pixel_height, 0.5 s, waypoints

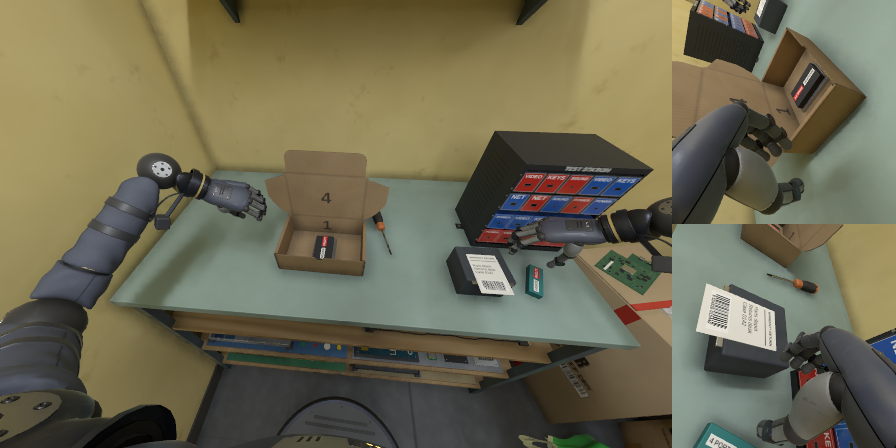R 492 459 333, -1 100 9, -87 -5 49, 70, tips 15 4 125, 21 89 125, 4 89 125, -12 90 122, -27 91 108. L -239 431 451, 10 90 42, -99 5 13, 34, tips 15 -23 124, 21 -71 125, 4 -71 125, -12 -71 121, -27 -74 109. Base. Head 7 46. Camera 571, 0 72 70, 100 0 0

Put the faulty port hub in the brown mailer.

R561260111499505499501t500500500i500500500m500500500r500500500l500500500 L249215140t500500500i500500500r500500500l500500499 B500500500
